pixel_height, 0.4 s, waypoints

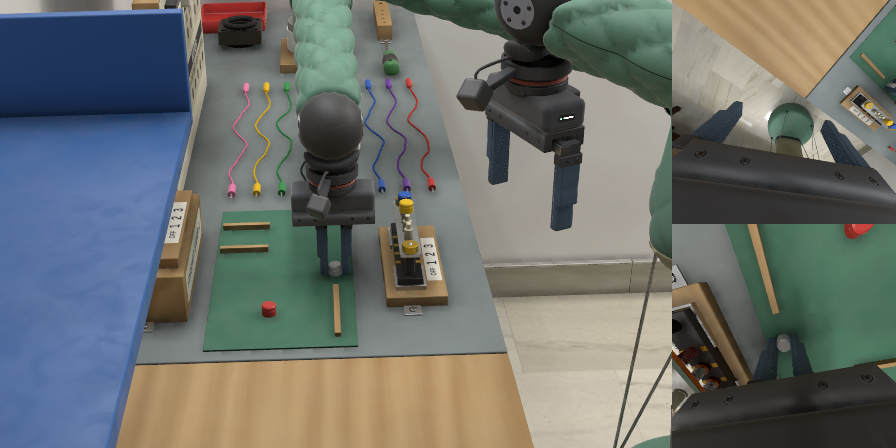R -20 776 1349, 0 100 0, -100 0 -2, 18. L 189 525 1051, 0 100 0, -41 0 91, 110. Camera 790, -1 47 88, 100 2 0

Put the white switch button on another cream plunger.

R337243047500500500494 L528193265
